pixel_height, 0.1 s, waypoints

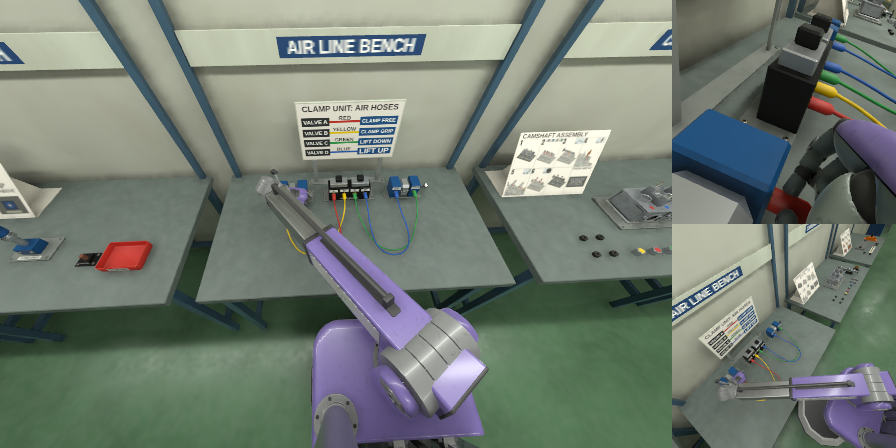R -161 814 707, -1 93 37, 100 0 4, 0, tips 14 38 104, 19 60 103, 7 32 70, -8 28 64, -17 31 56. Base. Camera 855, 0 82 57, 100 0 0

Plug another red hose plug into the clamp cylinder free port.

R301198041500500500501t507524478i506474478m500500500r500500499l500500499 B500501500
